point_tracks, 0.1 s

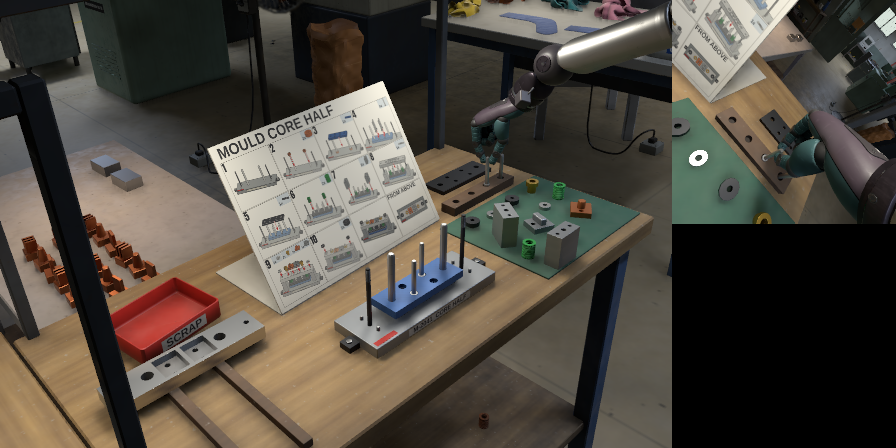R 321 -140 1442, 6 87 50, -87 -21 46, 0, tips 15 38 124, 16 56 125, 6 44 71, -10 40 62, -21 39 56. Base. Camera 702, -6 -86 -50
0: (490.5, 102.6, 1.382)
1: (491.8, 157.5, 1.437)
2: (482.6, 156.0, 1.446)
3: (0.015, 0.038, 0.124)
4: (0.016, 0.056, 0.125)
5: (0.006, 0.044, 0.071)
6: (-0.010, 0.040, 0.062)
7: (-0.021, 0.039, 0.056)
base: (0.000, 0.000, 0.000)

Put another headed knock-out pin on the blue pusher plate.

0: (491.4, 86.9, 1.362)
1: (492.7, 143.2, 1.417)
2: (483.4, 141.8, 1.426)
3: (0.016, 0.046, 0.122)
4: (0.017, 0.048, 0.123)
5: (0.006, 0.044, 0.068)
6: (-0.010, 0.040, 0.059)
7: (-0.021, 0.039, 0.054)
